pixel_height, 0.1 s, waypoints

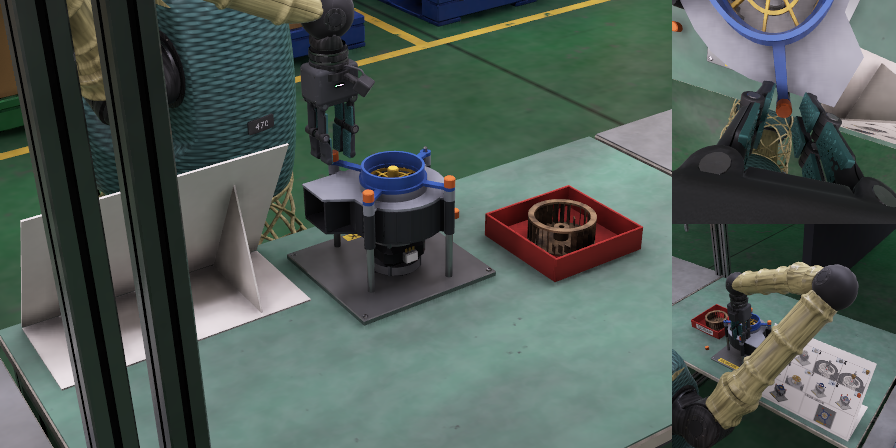R -39 786 1678, 0 100 0, -83 0 -56, 31. Base. Camera 987, -2 49 87, 100 4 0

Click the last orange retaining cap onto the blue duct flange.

R331137216500500500500 B500500500
